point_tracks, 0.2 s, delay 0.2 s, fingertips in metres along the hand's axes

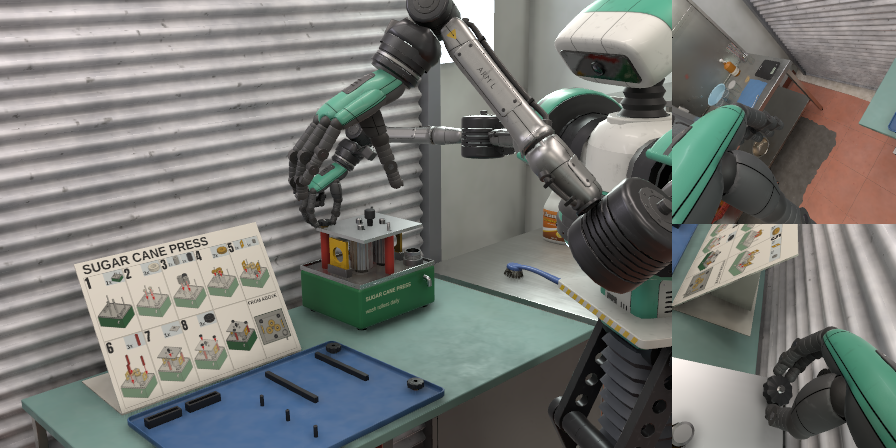R -28 -9 1968, 3 96 27, -94 12 -33, 31, tips 14 26 125, 24 71 125, 6 72 125, -10 40 66, -21 39 59. L 15 -49 985, 4 96 27, 98 -9 17, 96, tips 15 12 123, 21 -106 124, 4 -106 125, -13 -107 122, -28 -104 102. Base. Camera 739, -4 -96 -26
0: (321.7, 170.3, 1.935)
1: (333.4, 218.0, 1.976)
2: (313.5, 220.6, 1.959)
3 thumb: (0.014, 0.026, 0.125)
4 index: (0.024, 0.071, 0.125)
5 middle: (0.006, 0.072, 0.125)
6 ring: (-0.010, 0.040, 0.066)
7 little: (-0.021, 0.039, 0.059)
10: (343.3, 80.9, 0.953)
11: (394.0, 178.0, 0.995)
12: (299.3, 185.7, 0.975)
13 thumb: (0.015, 0.012, 0.123)
14 index: (0.021, -0.106, 0.124)
15 middle: (0.004, -0.106, 0.125)
16 ring: (-0.013, -0.107, 0.122)
17 little: (-0.028, -0.104, 0.102)
base: (0.000, 0.000, 0.000)

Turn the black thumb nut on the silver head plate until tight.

0: (321.8, 171.1, 1.935)
1: (330.0, 219.7, 1.970)
2: (317.7, 220.6, 1.965)
3 thumb: (0.016, 0.045, 0.119)
4 index: (0.023, 0.062, 0.123)
5 middle: (0.006, 0.063, 0.122)
6 ring: (-0.010, 0.040, 0.063)
7 little: (-0.021, 0.039, 0.057)
10: (344.0, 80.3, 0.954)
11: (394.7, 177.4, 0.996)
12: (300.0, 185.1, 0.976)
